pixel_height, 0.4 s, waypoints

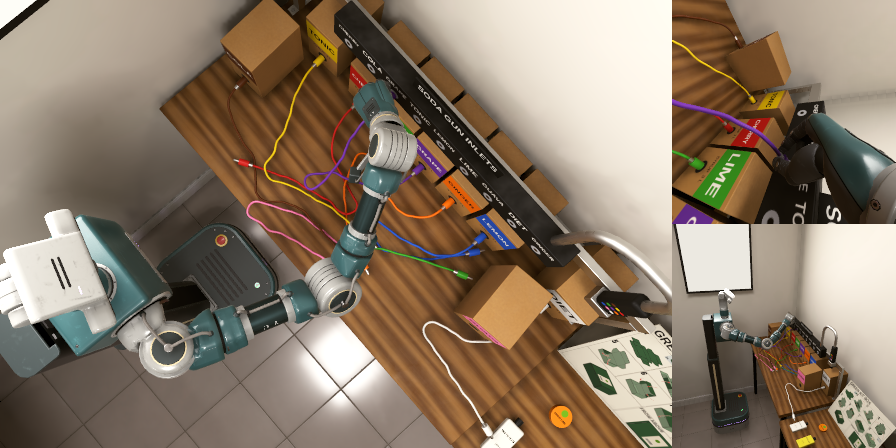R 108 1058 351, 41 83 37, -67 0 74, 0, tips 18 37 123, 17 55 125, 7 44 65, -10 40 58, -21 40 53. Base. Camera 1338, 1 100 9, 100 -1 0

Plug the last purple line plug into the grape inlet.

R389099281501501499500t506546469i510455465m500501498r499502498l500501499 B500500500
